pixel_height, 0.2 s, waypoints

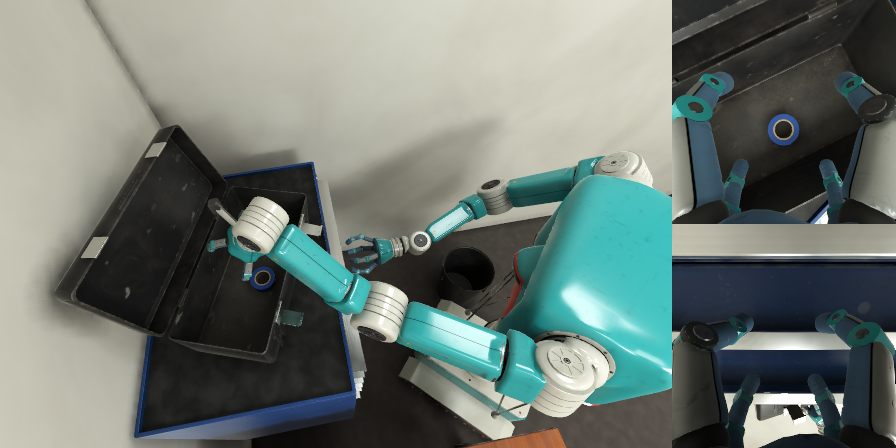R 14 935 487, -98 4 -17, 10 -71 -70, 74, tips 0 -44 123, 44 0 123, 0 44 123, -44 0 123. L -223 620 350, -41 86 31, -9 -37 92, 113, tips 0 63 123, 63 0 123, 0 -63 123, -63 0 123. Camera 997, -3 84 54, 100 4 0

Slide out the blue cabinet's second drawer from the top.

R344256060500500500491t500505500i495500500m500495500r505500500 L242246376500500500501i500500500m500499500r499500500
